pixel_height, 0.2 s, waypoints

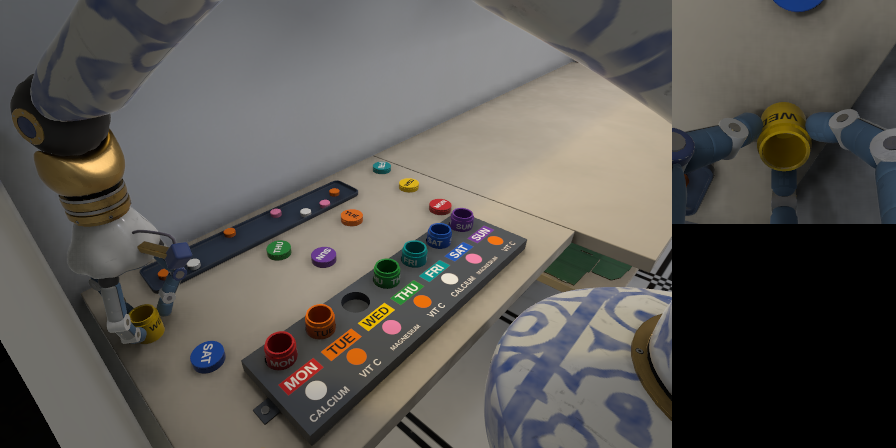R -257 362 357, -2 100 -2, -78 -3 -62, 32, tips 0 -24 147, 21 12 147, -20 11 147. Base. Camera 395, -3 56 83, 100 5 0

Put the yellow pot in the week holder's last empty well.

R141303051500500500482t500513494i484490491m518490490 B500499500
